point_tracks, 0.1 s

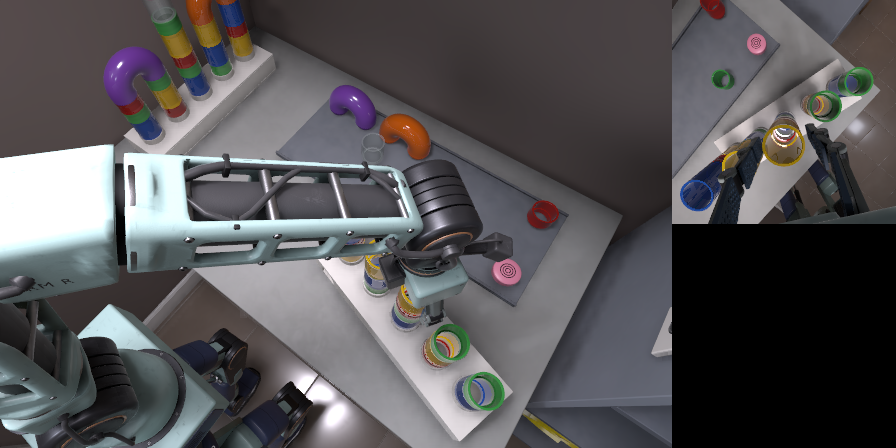R 124 101 594, 14 40 90, 31 85 -43, 70. Base. Camera 827, -5 -43 -90
0: (421.6, 265.5, 0.485)
1: (405.7, 263.0, 0.613)
2: (429.4, 317.8, 0.575)
base: (0.000, 0.000, 0.000)

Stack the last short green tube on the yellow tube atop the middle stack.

0: (422.0, 264.6, 0.483)
1: (405.9, 262.3, 0.611)
2: (429.7, 317.4, 0.572)
